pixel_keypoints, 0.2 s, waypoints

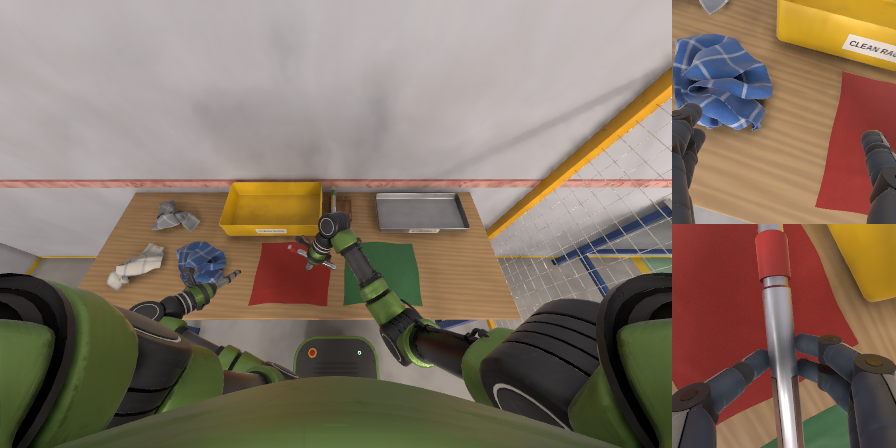R -86 126 843, -23 29 93, 43 -83 37, 18, tips 0 -19 145, 12 16 146, -12 16 146. L -410 179 752, -14 -18 97, 98 -17 10, 126, tips 0 75 145, 12 -74 147, -12 -74 147. Base. Head 0 58. Camera 882, 0 -53 -85

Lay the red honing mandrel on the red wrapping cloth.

R474550498468563498471554493t500527487i500475488m500478490 L361604500
